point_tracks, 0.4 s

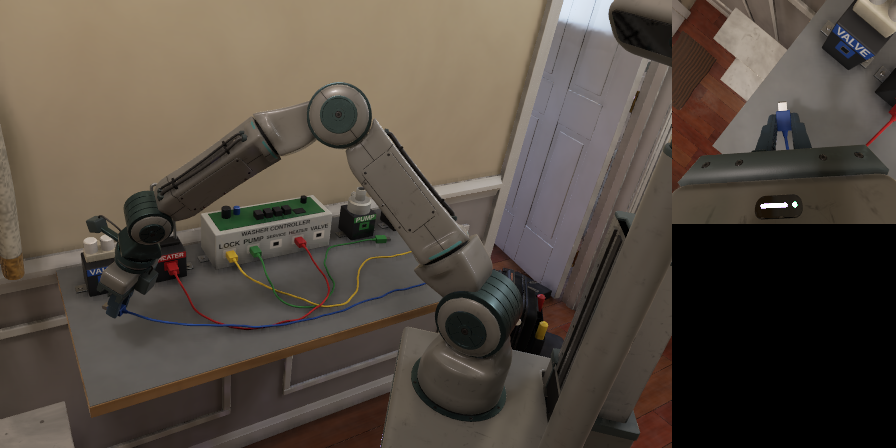R -402 151 1055, -43 72 54, 28 -46 84, 19. Base. Camera 779, 10 -86 -50
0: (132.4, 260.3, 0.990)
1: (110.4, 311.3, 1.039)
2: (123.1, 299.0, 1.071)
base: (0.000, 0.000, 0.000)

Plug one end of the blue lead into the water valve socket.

0: (120.4, 252.6, 1.022)
1: (106.2, 295.4, 1.089)
2: (115.4, 290.5, 1.105)
